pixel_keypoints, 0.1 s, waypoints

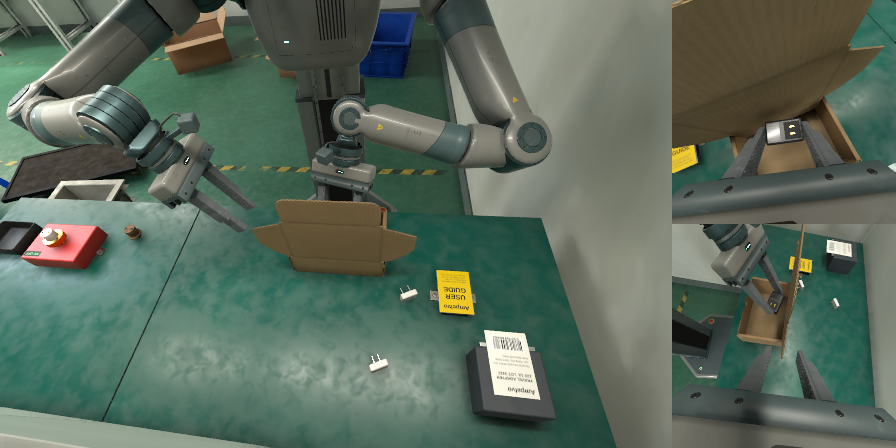R -188 -18 622, 54 54 65, -11 81 -58, 46. L 1 17 715, -10 88 46, -92 -26 28, 65. Base. Camera 1521, -8 -58 -81

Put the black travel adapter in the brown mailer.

R358429500 L505444520485509516514522520 B500500500
